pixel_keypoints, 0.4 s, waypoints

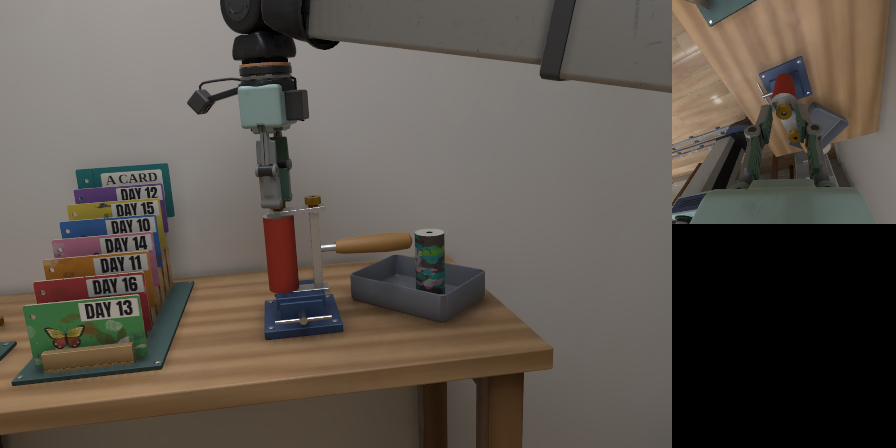R -76 -40 701, 6 97 23, 21 -24 95, 31. Camera 299, -6 -97 -24

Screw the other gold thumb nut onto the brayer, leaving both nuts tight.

R437291496445439495446430497
